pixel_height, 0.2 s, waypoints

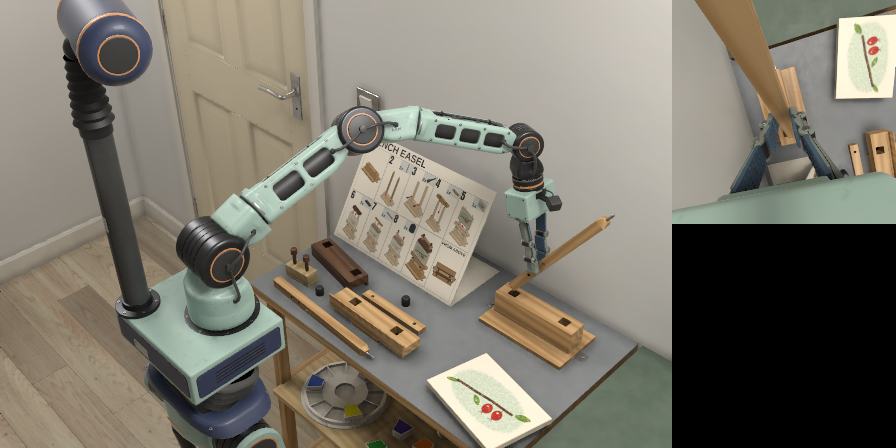R 394 1137 1416, 17 97 -17, -74 1 -67, 22. Base. Camera 1350, -2 58 81, 100 4 0

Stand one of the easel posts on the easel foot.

R545261215486500487479 B500500500
